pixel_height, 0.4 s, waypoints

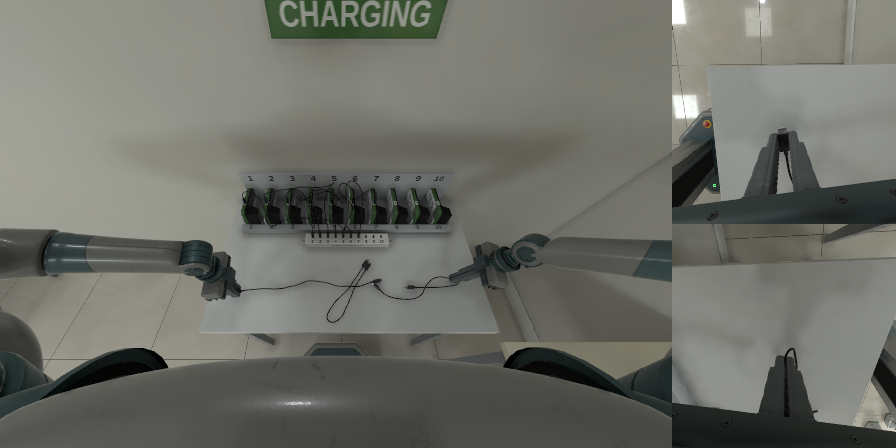R 408 752 278, -34 94 6, -17 0 -98, 2. L -338 757 237, 1 100 0, -13 0 99, 15. Base. Head 0 56. Camera 804, 0 83 56, 100 0 0

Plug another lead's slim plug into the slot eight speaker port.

R457278051500500500498 L233290047500500500493 B500500500
